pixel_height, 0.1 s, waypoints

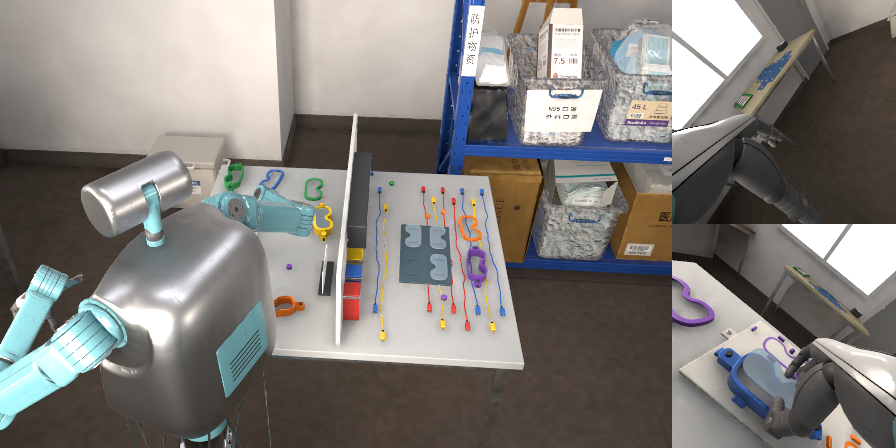R -320 1440 1768, 0 99 -12, -100 0 3, 20, tips 17 22 107, 17 70 108, 6 45 64. L -736 1249 1237, 0 100 0, 89 0 -45, 96, tips 15 12 123, 21 -106 124, 4 -106 125. Base. Camera 1483, 0 60 80, 100 -1 0

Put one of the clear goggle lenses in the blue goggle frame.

R237251040498501492485t500504499i501493497m500500500 L040324232 B500500500
